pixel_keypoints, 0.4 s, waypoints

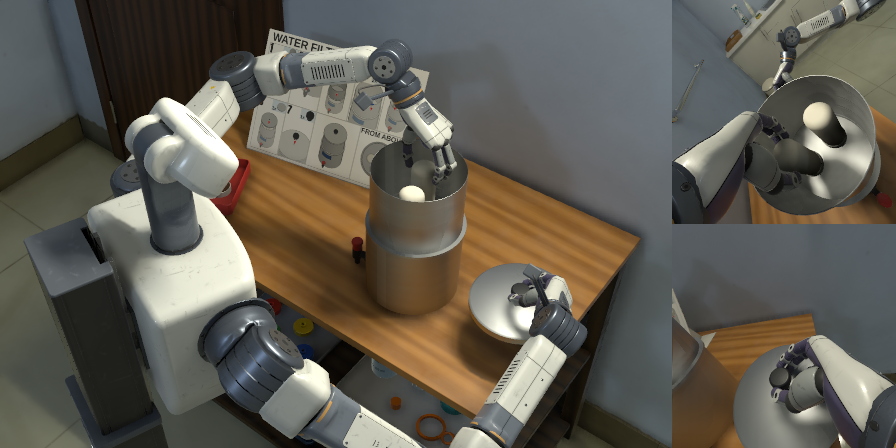R 353 129 1644, -46 6 89, 79 -43 43, 26, tips 14 26 124, 23 68 125, 5 66 125, -10 43 56, -22 41 51. L 172 -107 1687, 1 72 70, -75 -45 48, 53, tips 16 -12 124, 24 -80 125, 6 -79 125, -9 -40 58, -22 -40 53. Camera 1370, -2 -72 -69

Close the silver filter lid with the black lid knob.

R727601500678606502689594498t503522493i499486496m501493497r500499500l500500500 L590342499567414491607419507t500500500i500499500m500498500r499500506l501501505
